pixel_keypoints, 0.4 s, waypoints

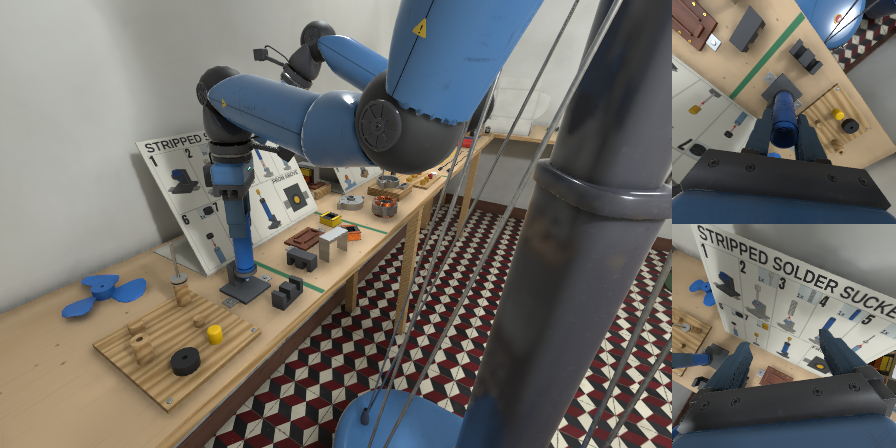R -167 -218 758, -59 69 41, -4 -54 84, 94. L -173 3 590, -2 90 44, 5 44 -90, 33. Base. Camera 413, 2 -90 -44

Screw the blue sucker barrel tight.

R455293500 L397404499393506519415497483 B500500500
